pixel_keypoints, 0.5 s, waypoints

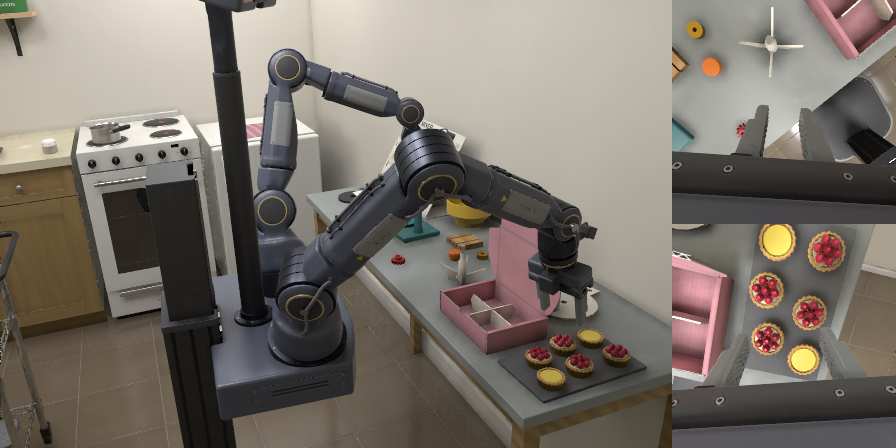R 451 172 1213, 25 82 51, 61 27 -74, 69. L 233 -68 1564, 24 93 29, -43 36 -83, 30. Base. Camera 786, -5 -92 -38

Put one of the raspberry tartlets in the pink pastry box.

R701614531680668526723684545 L580392500 B500500500
